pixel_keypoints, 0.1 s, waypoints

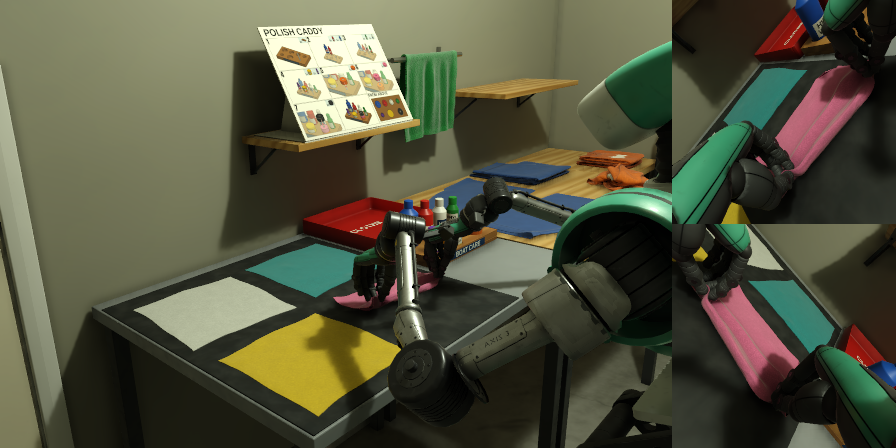R 232 107 1381, -3 93 36, -91 -18 38, 0, tips 15 44 125, 21 49 125, 6 51 127, -12 47 122, -28 49 109. L 93 148 1264, -3 93 37, 35 36 -86, 0, tips 16 -45 121, 20 -58 125, 4 -56 124, -12 -52 122, -28 -55 110. Base. Camera 1365, -3 -95 -30

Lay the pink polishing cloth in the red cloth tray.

R602487502602562501594559501t504531485i498482492m499488494r500501500l500501500 L544516502543600501539593501t502483492i500514494m500504498l500500500 B499501500
